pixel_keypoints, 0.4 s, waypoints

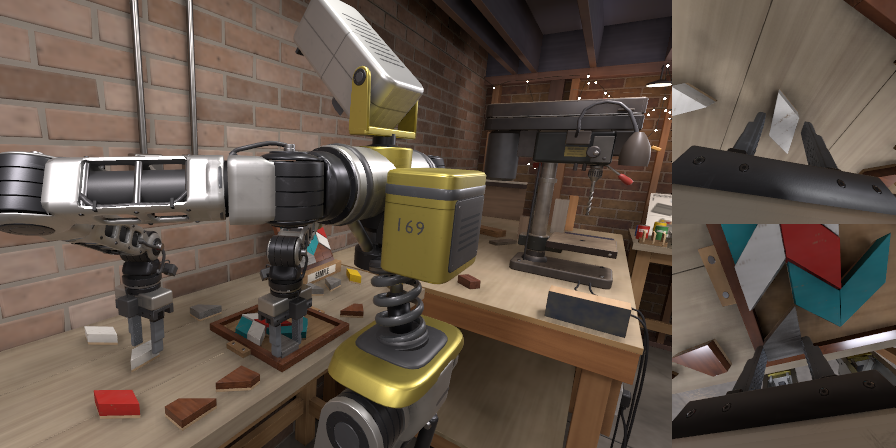R -105 256 741, -2 97 24, 61 -18 77, 49. L -393 247 722, -5 98 20, 91 12 -39, 51. Base. Camera 439, 4 -98 -20

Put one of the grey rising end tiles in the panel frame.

R448600500435691492463665507 L307594499320680506304671494 B501500500
